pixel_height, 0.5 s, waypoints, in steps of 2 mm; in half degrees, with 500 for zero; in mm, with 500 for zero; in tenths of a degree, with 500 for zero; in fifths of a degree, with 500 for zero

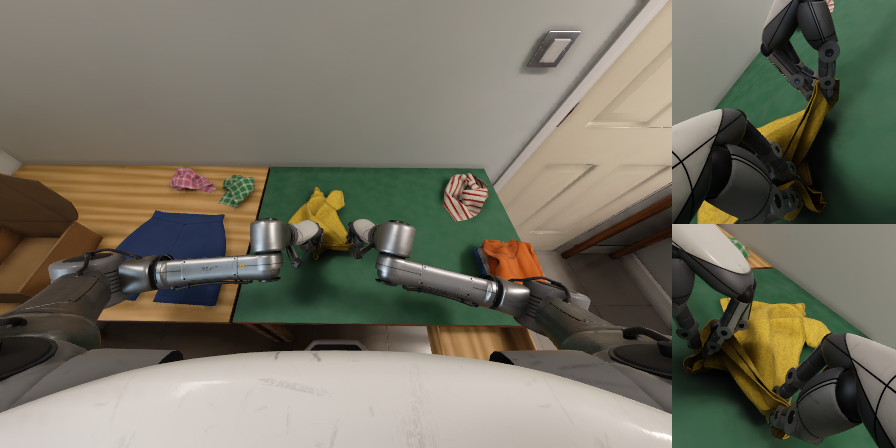R 54 646 343, -16 99 -6, -33 0 94, 0, tips 18 48 134, 28 58 137, 3 50 134, -11 49 130. L -74 655 343, 1 100 1, -65 1 -76, 0, tips 17 -42 134, 26 -57 136, 5 -59 136, -11 -60 132. Base. Head 0 56. Camera 1498, 0 83 56, 100 0 0

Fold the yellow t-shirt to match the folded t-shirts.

R352245426500500501500t504535481i491473487m503491494r500503501 L312247421500499501537t497519500i498480499m502481500r500481499 B500501500
